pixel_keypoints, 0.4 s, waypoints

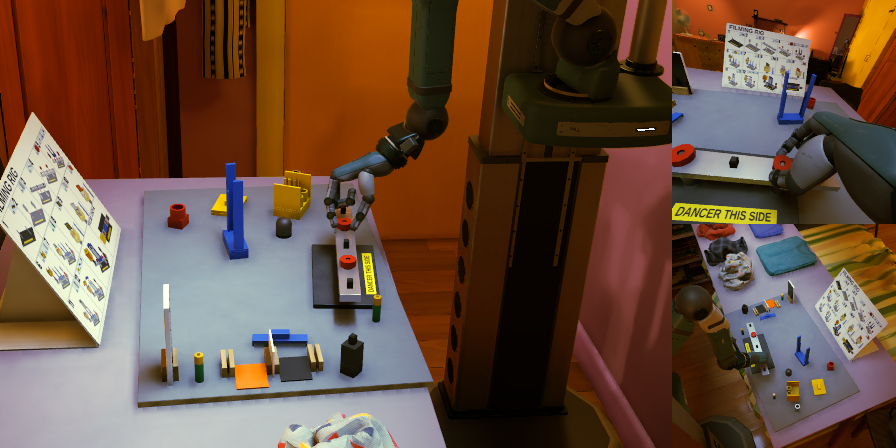R 14 -4 1737, -18 98 -3, -96 -16 24, 9, tips 12 29 123, 17 62 125, 6 45 63. Base. Camera 885, 4 -89 -46

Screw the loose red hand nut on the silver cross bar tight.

R520397505512494503501491503t513519494i501484494m500499501 B500500500
